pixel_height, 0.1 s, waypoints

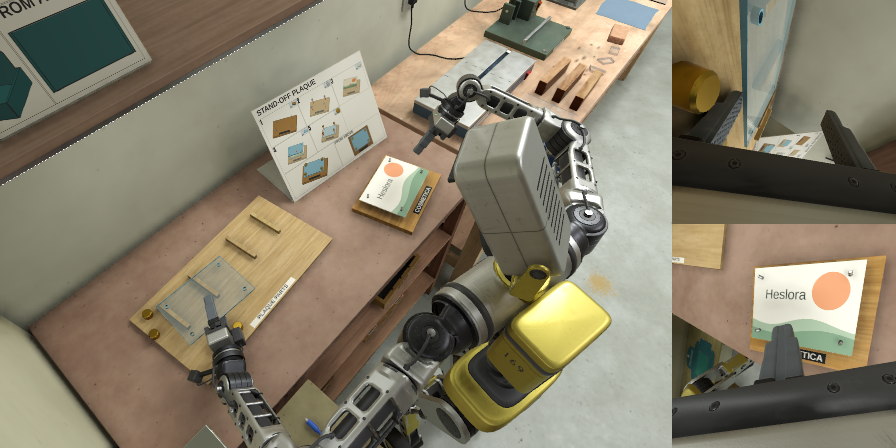R 233 862 883, -53 81 -24, 14 37 92, 0. L -293 962 433, -39 18 91, -14 -98 13, 86. Base. Camera 1030, 0 81 58, 100 0 0

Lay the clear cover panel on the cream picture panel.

R418148169499500500501 L214307068500500500500 B500500500
